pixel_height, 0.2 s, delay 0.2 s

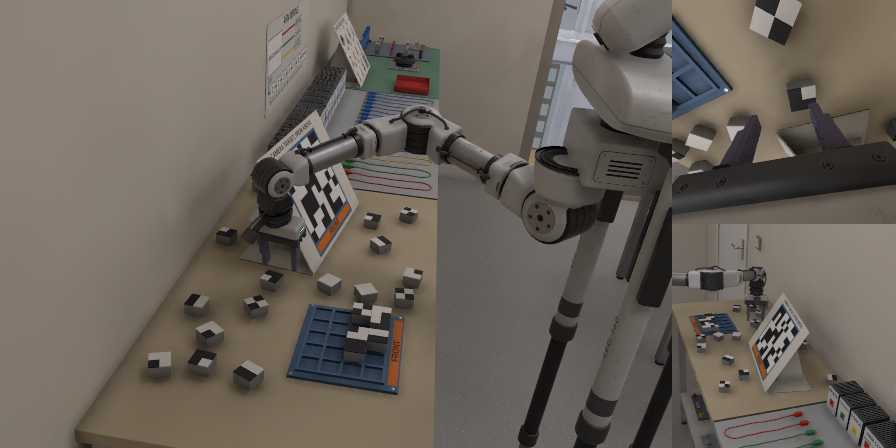R -67 731 1190, 9 98 20, -93 1 36, 60. Base. Camera 818, 3 47 88, 100 -7 0

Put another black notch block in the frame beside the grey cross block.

R272258075504503500500 B500500500
